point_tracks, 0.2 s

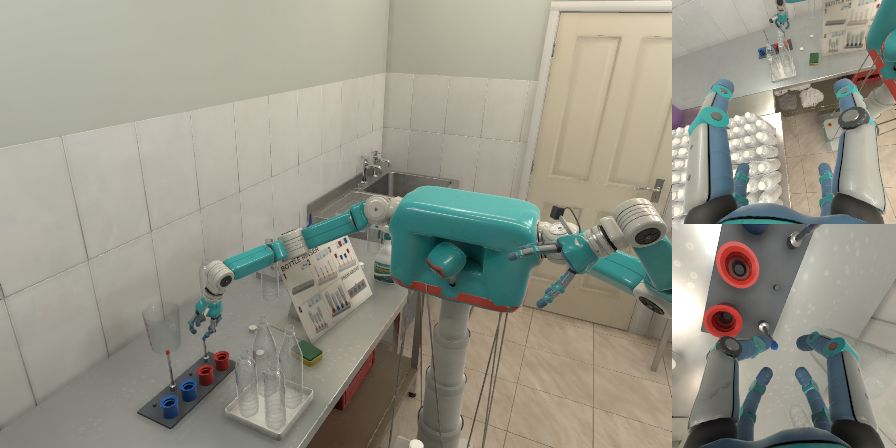R -431 339 1512, -35 86 38, -63 -51 59, 42, tips 0 -28 123, 27 0 123, 0 28 124, -28 0 123. L 405 105 965, -70 50 51, 5 -68 73, 126, tips 0 73 123, 73 0 123, 0 -73 123, -73 0 123. Base. Camera 1041, 1 -92 -39
0: (210.8, 298.3, 1.467)
1: (206.1, 334.2, 1.493)
2: (197.3, 321.9, 1.530)
3: (0.000, -0.028, 0.123)
4: (0.027, 0.000, 0.123)
5: (0.000, 0.028, 0.124)
6: (-0.028, 0.000, 0.123)
10: (588.2, 246.0, 0.905)
11: (522.6, 248.3, 1.019)
12: (541.2, 302.1, 0.912)
13: (0.000, 0.073, 0.123)
14: (0.073, 0.000, 0.123)
15: (0.000, -0.073, 0.123)
16: (-0.073, 0.000, 0.123)
base: (0.000, 0.000, 0.000)

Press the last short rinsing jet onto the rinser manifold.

0: (210.8, 298.1, 1.467)
1: (206.1, 334.0, 1.494)
2: (197.3, 321.7, 1.530)
3: (0.000, -0.027, 0.123)
10: (588.2, 246.1, 0.905)
11: (522.6, 248.4, 1.019)
12: (541.2, 302.2, 0.911)
